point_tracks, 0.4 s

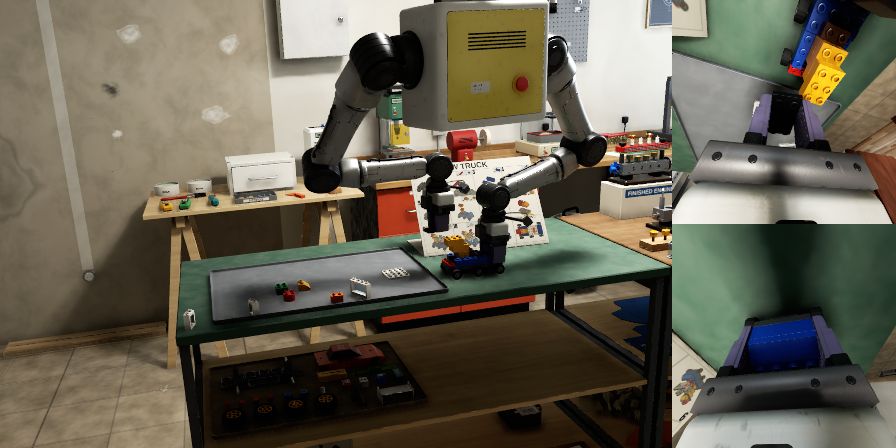R 453 89 1780, 6 96 26, 22 24 -95, 63. L 292 5 1758, 5 96 26, 36 23 -91, 31. Camera 1436, -6 -96 -26
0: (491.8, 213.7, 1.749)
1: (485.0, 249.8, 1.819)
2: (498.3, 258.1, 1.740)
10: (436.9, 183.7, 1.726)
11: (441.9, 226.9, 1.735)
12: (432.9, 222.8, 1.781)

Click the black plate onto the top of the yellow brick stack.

0: (491.9, 213.7, 1.748)
1: (485.8, 250.2, 1.814)
2: (497.5, 257.6, 1.745)
10: (455.2, 184.1, 1.714)
11: (457.0, 226.4, 1.736)
12: (454.1, 224.7, 1.755)
